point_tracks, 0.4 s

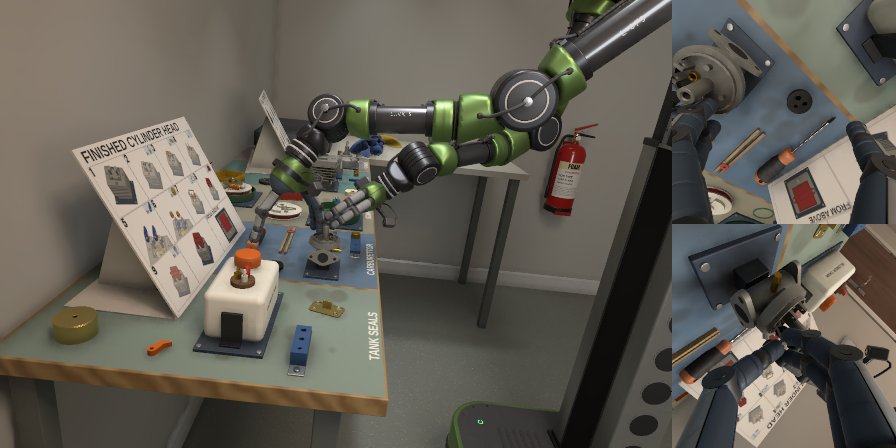R -10 -6 976, -75 47 -47, 35 -31 -88, 0, tips 0 -8 146, 12 7 147, -12 5 146. L -97 13 926, -12 91 39, -81 13 -56, 125, tips 0 72 145, 12 -71 146, -12 -70 147. Base. Camera 426, 9 -94 -34
0: (370.8, 194.9, 1.032)
1: (328.9, 221.5, 0.985)
2: (332.1, 218.5, 0.968)
3: (0.000, -0.008, 0.146)
4: (0.012, 0.007, 0.147)
5: (-0.012, 0.005, 0.146)
10: (291.8, 172.4, 0.879)
11: (253.6, 234.7, 0.885)
12: (316.9, 224.4, 0.967)
13: (0.000, 0.072, 0.145)
14: (0.012, -0.071, 0.146)
15: (-0.012, -0.070, 0.147)
base: (0.000, 0.000, 0.000)

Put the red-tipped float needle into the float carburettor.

0: (370.9, 194.1, 1.032)
1: (328.9, 220.6, 0.985)
2: (332.1, 217.6, 0.967)
3: (0.000, -0.006, 0.145)
4: (0.012, 0.005, 0.146)
10: (291.7, 171.3, 0.878)
11: (253.5, 233.7, 0.885)
12: (316.9, 223.4, 0.967)
13: (0.000, 0.071, 0.145)
